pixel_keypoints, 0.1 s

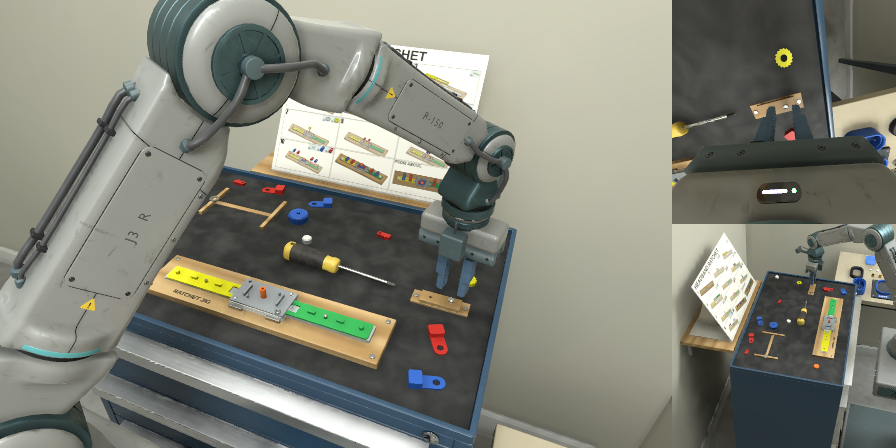R 177 90 734, 0 82 57, 83 32 -46, 23. Base. Camera 538, 0 -82 -57

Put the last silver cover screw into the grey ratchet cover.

R629494506604583506630599506 B500500500
